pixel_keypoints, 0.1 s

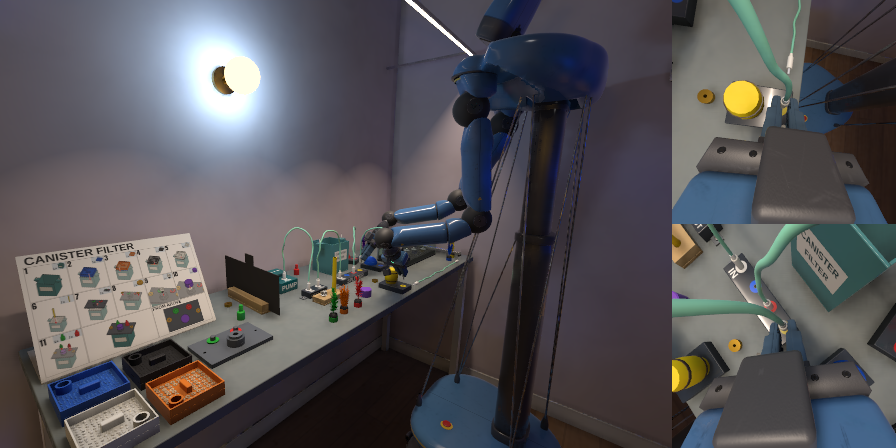R 126 155 1516, -58 81 -10, -39 -17 91, 11. L 272 195 1318, 43 64 64, 76 12 -63, 11. Base. Camera 1294, 3 -98 -17

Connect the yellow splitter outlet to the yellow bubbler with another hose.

R540519501526550505524548497 L556546501567572504563571498 B500500500
